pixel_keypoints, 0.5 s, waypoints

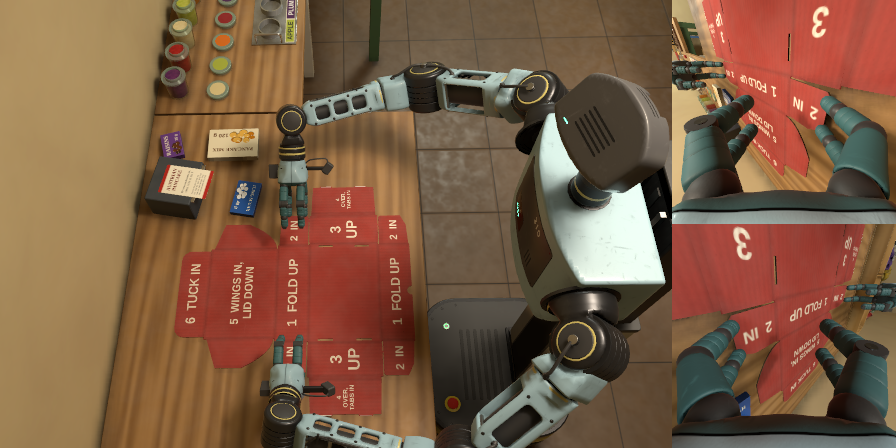R -94 -15 1436, 2 97 25, -2 25 -97, 83, tips 19 -54 130, 19 45 131, -19 45 131, -19 -54 130. L -91 272 1286, 1 -35 94, 2 94 35, 68, tips 19 46 131, 19 -39 132, -19 -39 132, -19 46 131. Base. Camera 2184, -3 -46 -89

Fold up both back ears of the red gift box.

R456413483458496449455492462t500516501i500490500m500489500r500520501 L450732492456681489453634465t500500501i500494500m500494500r500499501 B500500500
